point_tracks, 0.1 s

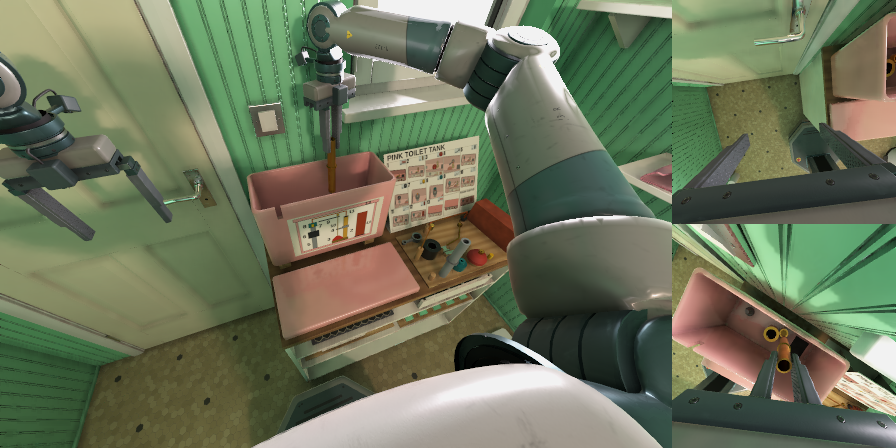R -13 -224 640, 0 67 75, 73 -51 46, 24. L -417 -1 448, 0 67 74, 94 -25 23, 128. Base. Head -20 48. Camera 1469, 0 -67 -75
0: (329.4, 99.4, 0.551)
1: (324.6, 147.4, 0.630)
2: (336.0, 141.9, 0.650)
10: (74.6, 172.3, 0.358)
11: (167.6, 213.5, 0.465)
12: (82.2, 232.3, 0.431)
base: (0.000, 0.000, 0.000)
head: (-0.348, 0.838)

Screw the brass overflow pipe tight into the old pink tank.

0: (330.8, 129.5, 0.607)
1: (329.1, 168.7, 0.692)
2: (333.3, 165.8, 0.702)
10: (74.8, 172.3, 0.358)
11: (167.8, 213.4, 0.465)
12: (82.3, 232.2, 0.431)
